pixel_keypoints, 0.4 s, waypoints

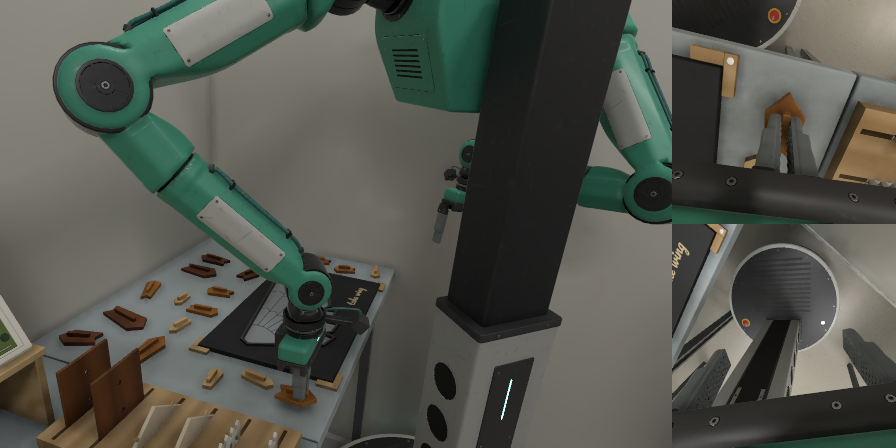R 295 35 1072, -20 94 26, 85 4 52, 110. L -60 283 744, -7 94 34, -26 31 -91, 7. Base. Camera 561, 7 -94 -34

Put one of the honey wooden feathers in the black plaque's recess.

R630450500598519500635520500 L470612538466705539468694533 B500500499
